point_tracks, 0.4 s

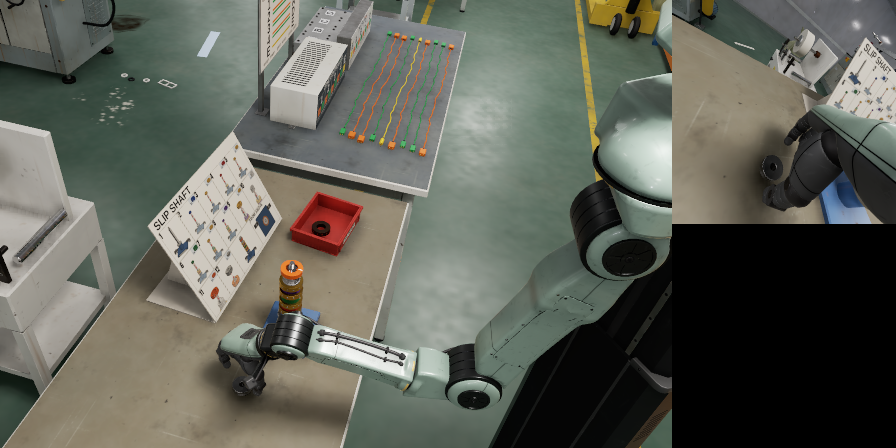R -204 327 1296, -8 75 66, -75 -48 45, 52, tips 20 7 149, 19 105 150, 8 52 90, -13 49 79. Base. Camera 1967, 8 -75 -66
0: (239.2, 340.0, 1.217)
1: (252.1, 384.2, 1.280)
2: (229.4, 364.4, 1.312)
3: (0.020, 0.007, 0.149)
4: (0.019, 0.105, 0.150)
5: (0.008, 0.052, 0.090)
6: (-0.013, 0.049, 0.079)
base: (0.000, 0.000, 0.000)

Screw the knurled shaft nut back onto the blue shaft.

0: (240.0, 349.8, 1.236)
1: (249.9, 390.5, 1.303)
2: (232.7, 375.4, 1.328)
3: (0.020, 0.020, 0.149)
4: (0.019, 0.092, 0.150)
